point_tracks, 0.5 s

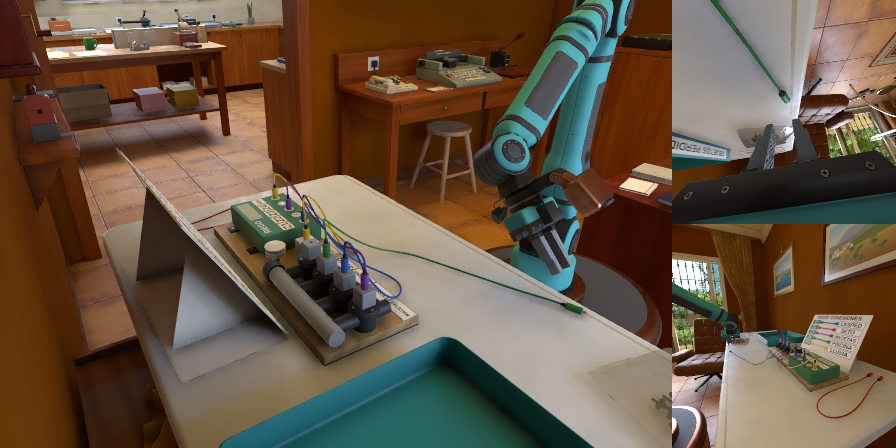R 415 76 881, 43 89 -15, 78 -28 56, 24. Camera 558, -1 -89 -46
0: (526.5, 206.7, 0.899)
1: (552.2, 267.7, 0.868)
2: (564.4, 259.8, 0.893)

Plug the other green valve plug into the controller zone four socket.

0: (529.6, 219.4, 0.908)
1: (556.0, 280.0, 0.876)
2: (568.2, 271.7, 0.900)
